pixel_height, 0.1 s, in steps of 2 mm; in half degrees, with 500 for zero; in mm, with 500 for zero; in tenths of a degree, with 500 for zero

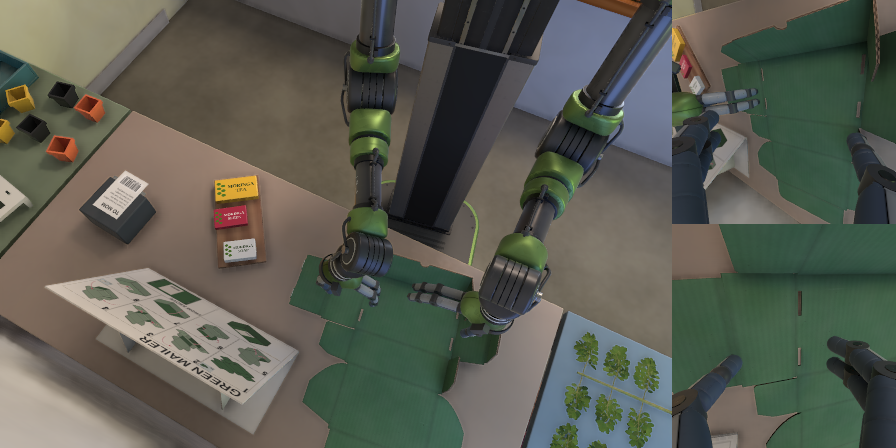R 41 1022 324, 21 98 -7, 94 -22 -25, 86, tips 0 -52 146, 12 51 147, -12 51 147. L 216 915 250, -48 85 21, 74 52 -42, 126, tips 0 74 145, 12 -72 147, -12 -72 147. Base. Camera 1936, 1 90 44, 100 -1 0

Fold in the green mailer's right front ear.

R347279462494505479493t500508499i500495499m500495500 L433315496491511488500t500501500i500498500m500498500
